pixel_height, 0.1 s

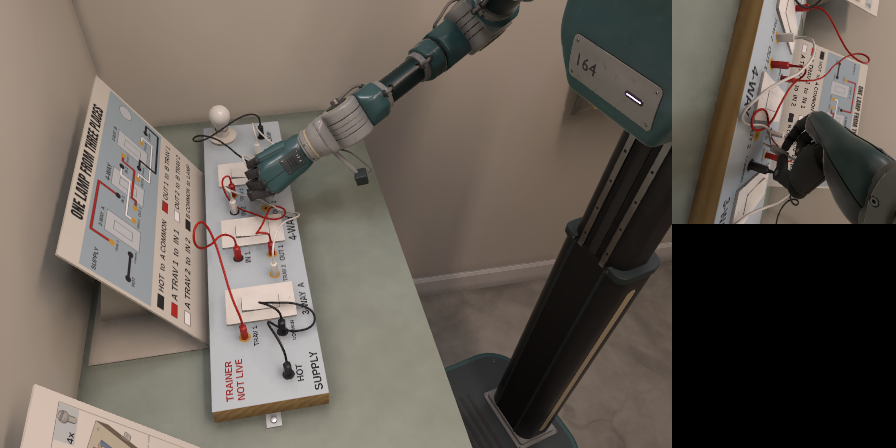R -150 708 778, -66 63 41, -51 1 -86, 1, tips 18 34 106, 19 55 108, 7 45 63, -10 43 56, -22 42 51. Base. Camera 787, 1 72 69, 100 -1 0

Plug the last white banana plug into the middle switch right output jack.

R253189070502499501499t500503498i501495497m500500500r500500500l500500500 B500500500
